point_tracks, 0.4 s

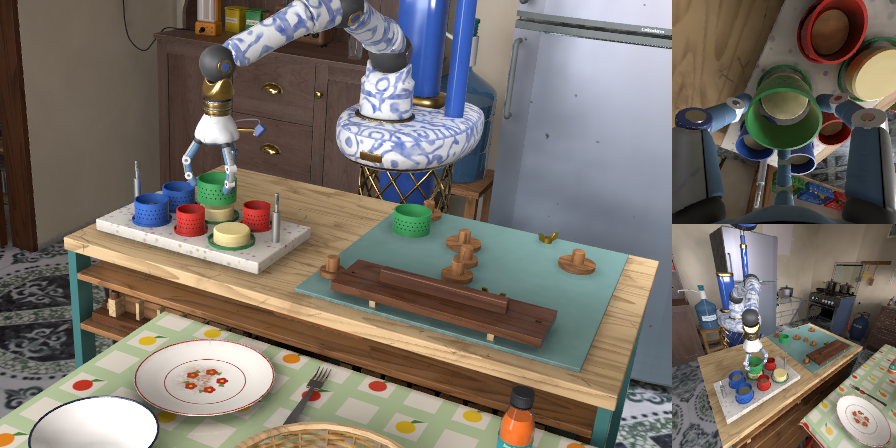R -256 -93 1754, -6 92 38, -42 32 -85, 77, tips 0 -47 147, 40 24 146, -39 23 146. Base. Camera 698, 6 -92 -38
0: (216.2, 125.4, 1.708)
1: (227.7, 173.6, 1.795)
2: (203.1, 186.1, 1.713)
3: (0.000, -0.047, 0.147)
4: (0.040, 0.024, 0.146)
5: (-0.039, 0.023, 0.146)
base: (0.000, 0.000, 0.000)

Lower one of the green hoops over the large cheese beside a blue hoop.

0: (213.9, 133.7, 1.713)
1: (225.1, 181.8, 1.794)
2: (204.3, 193.4, 1.725)
3: (0.000, -0.029, 0.143)
4: (0.017, 0.009, 0.140)
5: (-0.016, 0.009, 0.140)
